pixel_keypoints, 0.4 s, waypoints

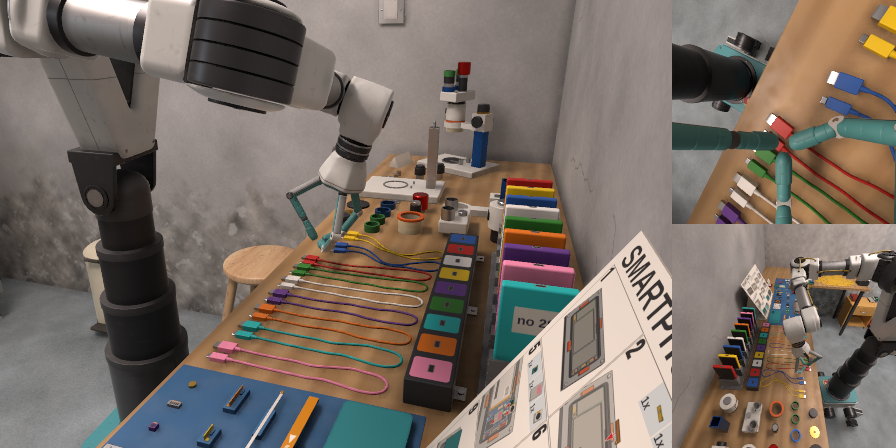R -38 52 952, -31 84 44, 89 42 -17, 11, tips 0 -12 167, 10 6 167, -10 6 167. Base. Camera 409, -1 -93 -36

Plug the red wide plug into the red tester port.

R500484516471558511488570513i500500500m500500500 B500500500
